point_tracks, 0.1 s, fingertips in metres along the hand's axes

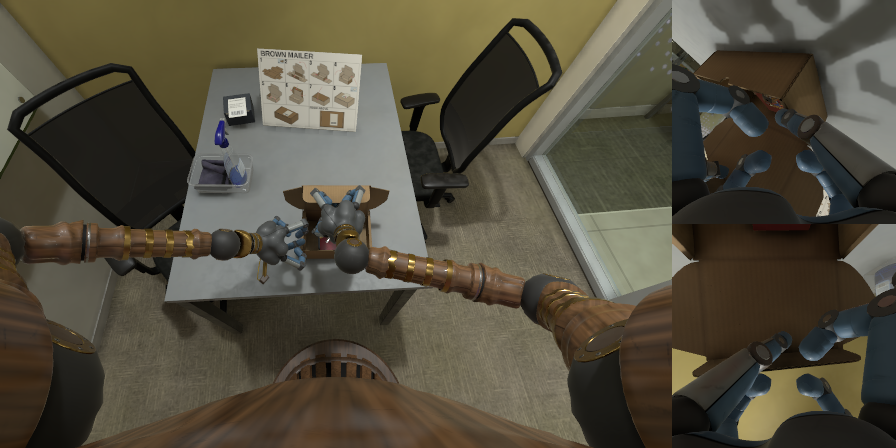R -2 -64 945, -14 -49 86, -70 -57 -43, 14, tips 0 0 179, 34 0 132, 0 34 132, -34 -1 132. L -116 59 1011, 62 2 79, -61 65 46, 13, tips 0 -1 178, 35 0 132, 0 -34 132, -34 0 132. Base. Head 0 62. Camera 1006, 0 -47 -88
0: (340.1, 221.0, 0.841)
1: (338.1, 205.6, 0.952)
2: (330.3, 199.0, 0.937)
3 thumb: (0.000, 0.000, 0.179)
4 index: (0.034, 0.000, 0.132)
5 middle: (0.000, 0.034, 0.132)
6 ring: (-0.034, -0.001, 0.132)
10: (271.8, 241.7, 0.917)
11: (297.2, 243.8, 1.019)
12: (302.8, 237.6, 1.003)
13 thumb: (0.000, -0.001, 0.178)
14 index: (0.035, 0.000, 0.132)
15 middle: (0.000, -0.034, 0.132)
16 ring: (-0.034, 0.000, 0.132)
base: (0.000, 0.000, 0.000)
head: (0.002, 1.075)

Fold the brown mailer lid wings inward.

0: (340.1, 228.0, 0.803)
1: (338.0, 212.5, 0.915)
2: (329.8, 205.5, 0.901)
6 ring: (-0.034, 0.000, 0.133)
10: (271.9, 242.2, 0.921)
11: (295.5, 246.0, 1.027)
12: (304.3, 236.3, 1.004)
13 thumb: (0.000, 0.017, 0.186)
15 middle: (0.000, -0.035, 0.132)
